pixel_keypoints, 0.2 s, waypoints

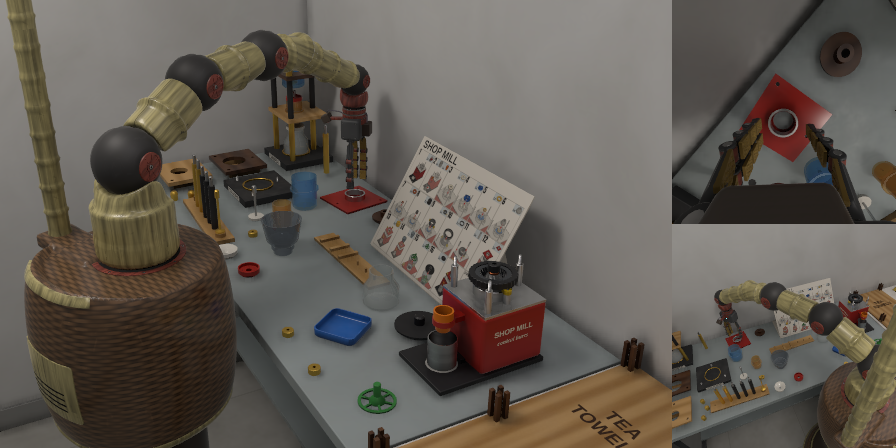R 52 -131 2217, 2 91 42, -30 41 -86, 70. Camera 907, -2 -90 -43

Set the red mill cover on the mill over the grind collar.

R517371500522422500513441500
